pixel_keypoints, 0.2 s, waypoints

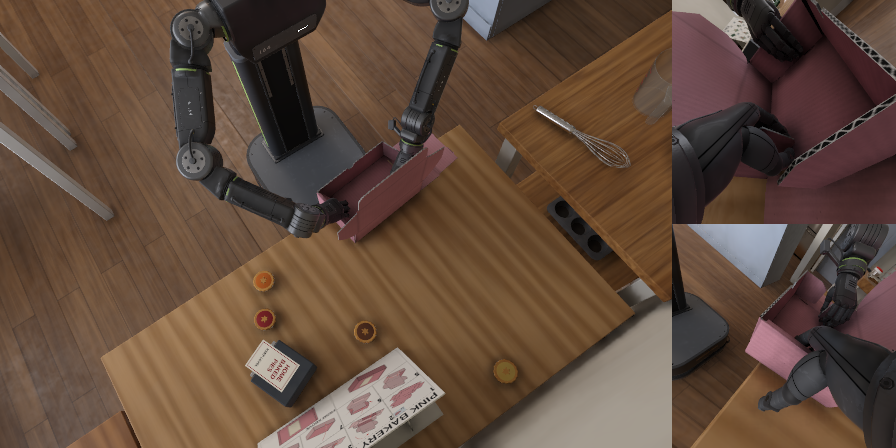R -21 -24 1430, -4 30 95, 77 -60 22, 74, tips 14 0 105, 18 86 105, 3 87 106, -10 82 102, -23 79 90. L 186 -119 1465, 17 47 87, 50 -80 34, 9, tips 13 -32 100, 17 -51 102, 3 -56 104, -10 -57 102, -23 -58 91. Base. Camera 2122, -9 -37 -93

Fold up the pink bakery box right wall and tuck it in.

R493466501489491506494484495t507555488i503474504m499483502r500490500l498499500 L560405510566432510561447508t501501501i500497502m501502499r500504500l500504500 B500500500
